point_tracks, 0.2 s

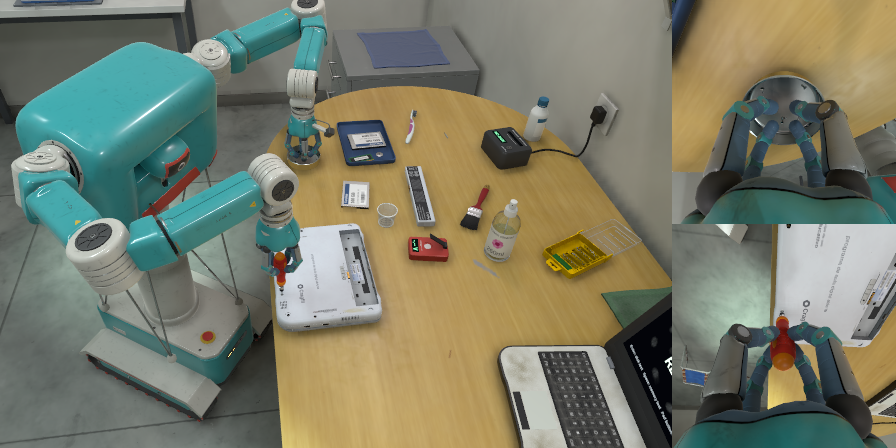R -108 79 1064, -1 72 69, 86 36 -37, 17, tips 0 -16 122, 14 0 122, 0 14 122, -16 0 122. L -90 -194 1492, -3 72 70, 16 69 -71, 22, tips 0 17 123, 18 0 123, 0 -18 123, -18 0 123. Base. Camera 1674, 3 -72 -69
0: (275.7, 218.9, 0.981)
1: (272.3, 260.0, 1.071)
2: (287.6, 267.2, 1.057)
3: (0.000, -0.016, 0.122)
4: (0.014, 0.000, 0.122)
5: (0.000, 0.014, 0.122)
6: (-0.016, 0.000, 0.122)
10: (301.8, 115.0, 1.408)
11: (303.2, 157.1, 1.477)
12: (301.4, 148.0, 1.506)
13: (0.000, 0.017, 0.123)
14: (0.018, 0.000, 0.123)
15: (0.000, -0.018, 0.123)
16: (-0.018, 0.000, 0.123)
base: (0.000, 0.000, 0.000)

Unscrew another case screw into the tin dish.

0: (275.4, 220.7, 0.983)
1: (274.1, 264.6, 1.067)
2: (285.2, 264.8, 1.066)
3: (0.000, 0.015, 0.098)
4: (-0.025, 0.006, 0.086)
5: (0.005, -0.025, 0.086)
6: (0.023, 0.007, 0.087)
10: (301.9, 115.0, 1.408)
11: (303.2, 157.0, 1.477)
12: (301.5, 147.9, 1.506)
13: (0.000, 0.018, 0.123)
14: (0.018, 0.000, 0.124)
